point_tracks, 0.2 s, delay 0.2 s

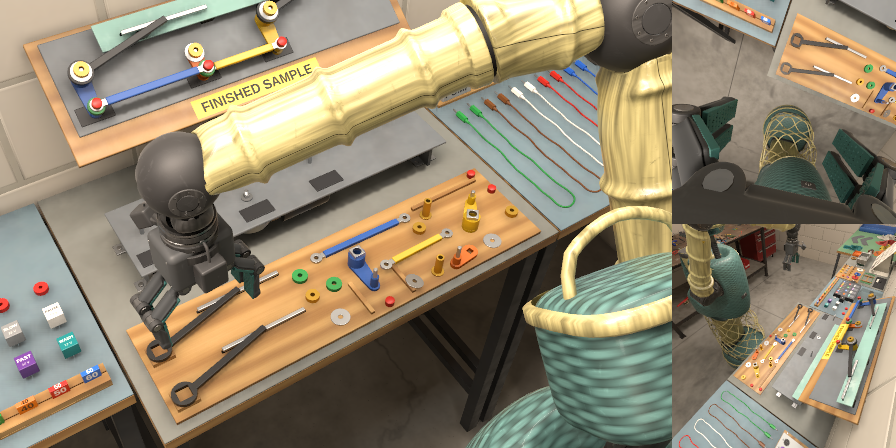R -163 104 944, -3 66 75, 79 -44 42, 112. Camera 1120, 3 -66 -75
0: (191.2, 244.8, 0.854)
1: (154.3, 334.5, 0.916)
2: (247.1, 281.9, 0.972)

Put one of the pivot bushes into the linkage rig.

0: (202.2, 238.4, 0.866)
1: (165.0, 327.3, 0.928)
2: (256.0, 275.8, 0.984)
